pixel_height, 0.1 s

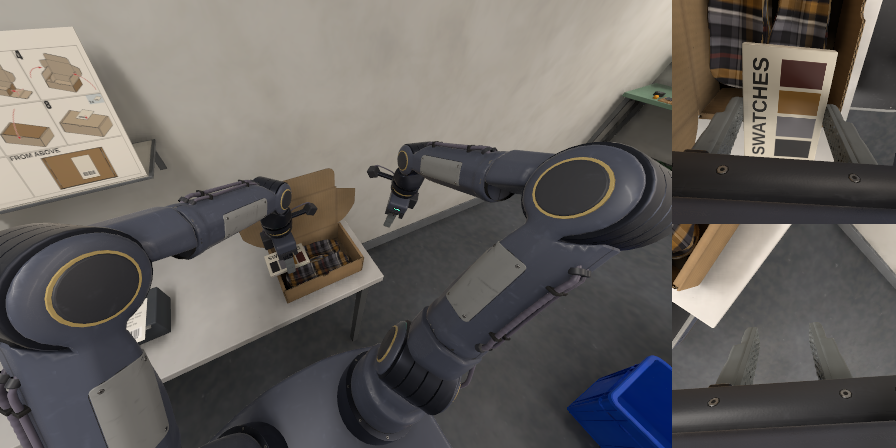R 161 503 484, -9 98 16, 33 -12 94, 43. L -137 537 360, -1 100 -1, 44 -1 -90, 70. Base. Camera 665, 0 74 67, 100 0 0

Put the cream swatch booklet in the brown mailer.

R389215162 L305251119500500500494 B500500500
